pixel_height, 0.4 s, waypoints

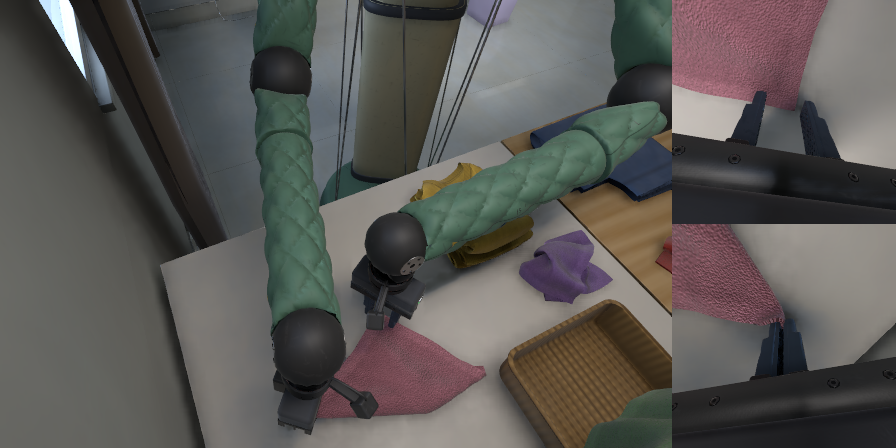R -32 663 99, -5 98 -17, -26 -18 -95, 2. L 96 670 255, 1 99 -11, -84 7 53, 37. Base. Camera 716, 2 83 56, 100 -2 0

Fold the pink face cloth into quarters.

R306407053500500500498 L379319018500499500500 B500500500
